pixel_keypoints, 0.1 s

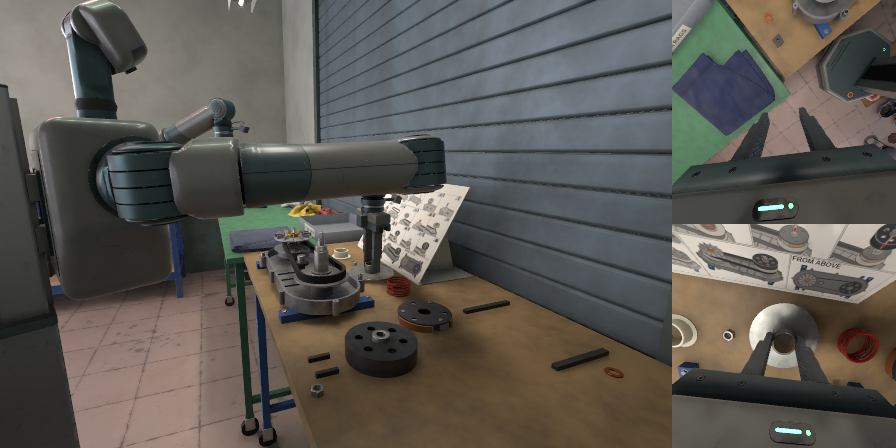R 106 124 1016, 0 98 21, 35 20 -92, 42. L -387 -137 1223, 1 98 21, -17 21 -96, 56. Base. Camera 1188, -1 -98 -21

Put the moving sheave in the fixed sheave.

R535498498533555480536559517 L389390500 B500500500
